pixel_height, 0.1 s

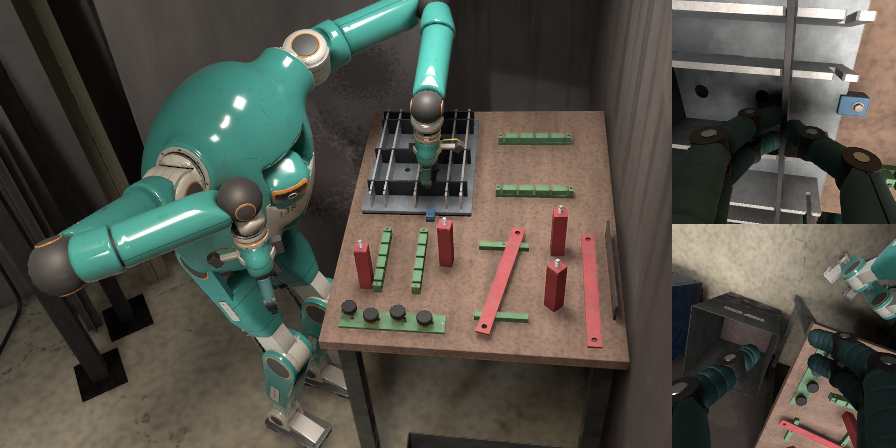R -266 1008 874, 0 100 0, -22 0 98, 39, tips 0 -29 146, 12 27 147, -12 27 147. L 48 1205 1356, -4 99 10, -18 9 -98, 0, tips 0 8 145, 12 -8 147, -12 -8 146. Base. Camera 1267, -10 69 71, 99 14 0

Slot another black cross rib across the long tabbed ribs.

R269294258500500500501t500500500i500500500m500500500 L427181060500500501500t500502500i500498500m500498500 B500500500
